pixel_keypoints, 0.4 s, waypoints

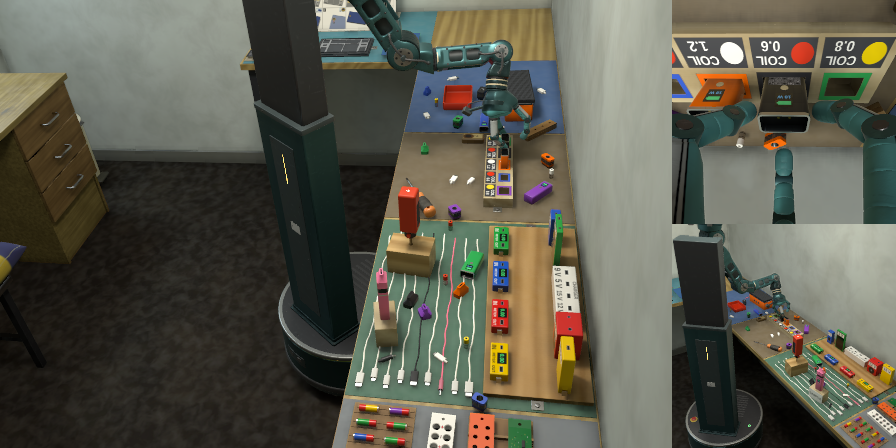R 499 -245 1984, 41 77 50, 62 -63 47, 56, tips 0 -37 153, 33 19 152, -29 17 152. Base. Camera 1148, -10 -79 -61

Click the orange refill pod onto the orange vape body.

R656303497662370495675344499t500498500i501501500m494503501 B500500500
